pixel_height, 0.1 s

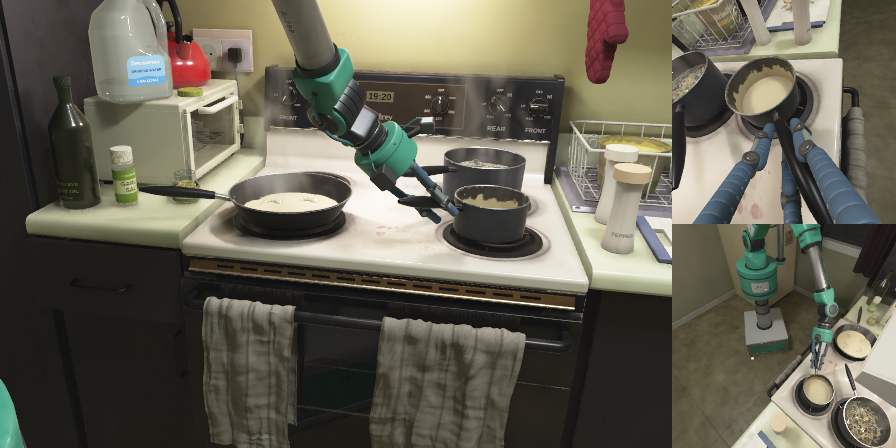R 206 398 1061, 69 70 20, 52 -29 -80, 30. Camera 476, 0 38 93, 100 -1 0

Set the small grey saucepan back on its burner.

R442208079500501500540
